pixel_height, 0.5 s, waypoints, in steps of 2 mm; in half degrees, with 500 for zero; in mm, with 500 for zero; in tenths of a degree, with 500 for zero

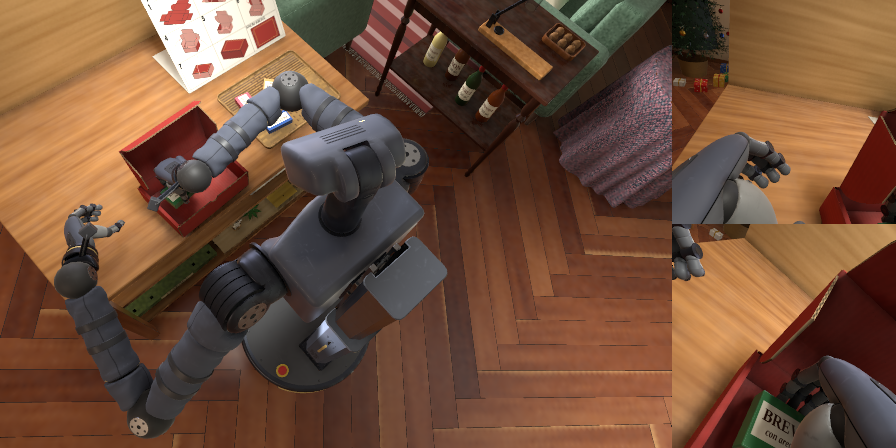R -269 1033 496, 0 100 0, -74 0 67, 52, tips 15 4 124, 22 69 125, 4 73 125, -12 71 121, -28 90 109. L -399 987 388, 36 67 65, 88 0 -48, 50, tips 15 -15 124, 21 -80 126, 4 -79 125, -12 -80 122, -28 -81 109. Base. Camera 1917, 15 91 38, 99 -16 0

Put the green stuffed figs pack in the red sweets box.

R178199402500507500485t500512500i500492498m500501500r499497499l500500500 L107216465500500500501t500500500i500499500r500500500l500500500 B500500500
